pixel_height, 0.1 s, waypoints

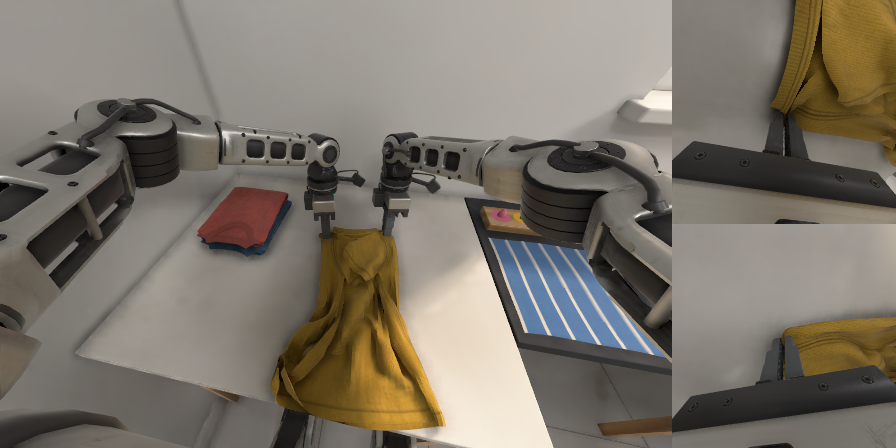R 132 420 404, -2 98 -18, 5 -18 -98, 5. L -25 421 396, 3 98 -18, 5 -18 -98, 5. Base. Camera 436, 0 70 71, 100 0 0

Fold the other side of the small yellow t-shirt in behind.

R386229017501500500502 L325231018500500500502 B499500500
